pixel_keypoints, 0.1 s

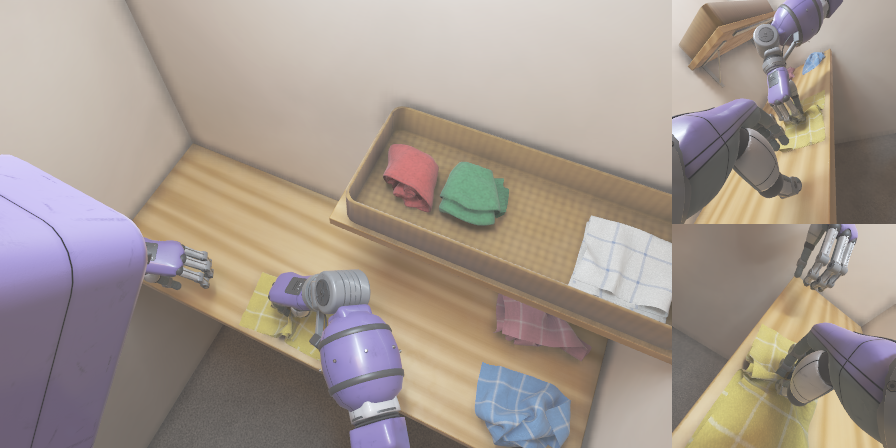R -82 171 976, 4 48 87, -89 -38 25, 0, tips 15 45 121, 22 59 125, 4 59 124, -12 56 122. L -275 111 942, 32 46 83, -95 16 28, 47, tips 15 -16 124, 21 -78 125, 4 -78 125, -13 -78 122. Base. Camera 1748, -5 -49 -87

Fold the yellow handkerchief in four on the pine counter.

R449596500463634499454627500t500494502i499499500m500501501r500504500 L314547501340589500368583501t500500500i500500500m500500500r500501500 B500500500
